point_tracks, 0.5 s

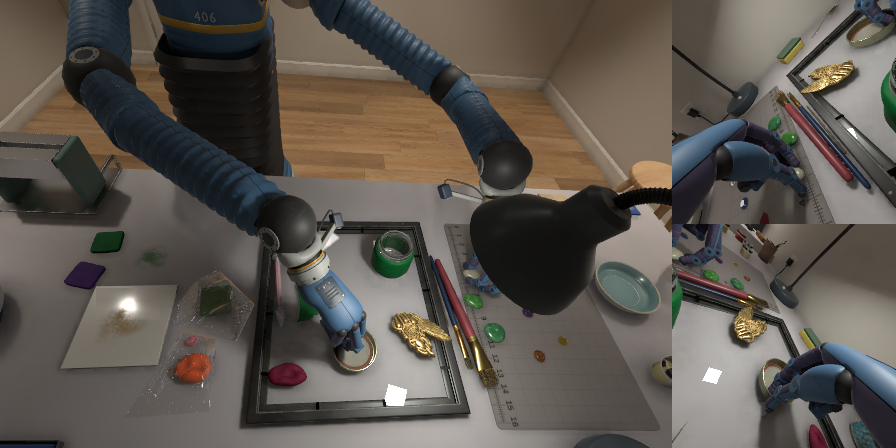R 7 192 600, 0 69 73, 68 53 -50, 1, tips 14 33 144, 23 48 142, 6 49 142, -10 35 58. L 284 102 707, -8 60 80, -18 -79 58, 22, tips 14 -22 144, 24 -54 143, 6 -63 142, -8 -31 71. Camera 1358, 7 -63 -77
0: (340.0, 295.2, 0.513)
1: (335.1, 327.2, 0.605)
2: (343.2, 335.3, 0.595)
3: (0.014, 0.033, 0.144)
4: (0.023, 0.048, 0.142)
5: (0.006, 0.049, 0.142)
6: (-0.010, 0.035, 0.058)
10: (497.4, 239.4, 0.611)
11: (466.7, 263.0, 0.719)
12: (475.0, 280.5, 0.695)
13: (0.014, -0.022, 0.144)
14: (0.024, -0.054, 0.143)
15: (0.006, -0.063, 0.142)
16: (-0.008, -0.031, 0.071)

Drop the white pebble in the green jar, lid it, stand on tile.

0: (339.8, 295.5, 0.513)
1: (335.0, 327.5, 0.605)
2: (342.7, 335.3, 0.595)
3: (0.016, 0.049, 0.143)
4: (0.021, 0.038, 0.138)
5: (0.006, 0.042, 0.138)
10: (497.1, 239.7, 0.611)
11: (468.2, 266.9, 0.714)
12: (472.9, 276.8, 0.700)
13: (0.016, -0.039, 0.144)
14: (0.022, -0.047, 0.139)
15: (0.006, -0.056, 0.139)
16: (-0.008, -0.032, 0.064)
